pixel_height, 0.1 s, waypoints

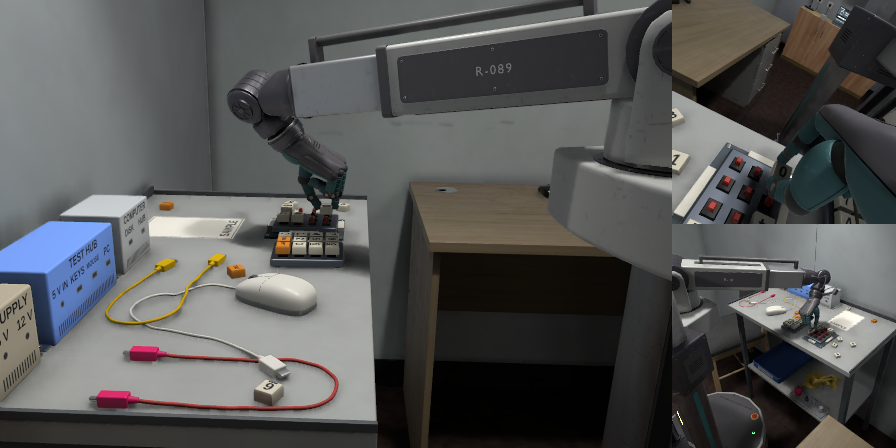R -13 290 1072, 3 97 24, 100 -1 -9, 0, tips 15 33 122, 15 64 122, 7 32 71, -8 29 64, -17 31 57. Base. Camera 350, 0 29 96, 100 -2 0

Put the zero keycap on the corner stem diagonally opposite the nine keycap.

R325203058499500501500t501507498i501493499m500500500r500499499l501500501 B500500500
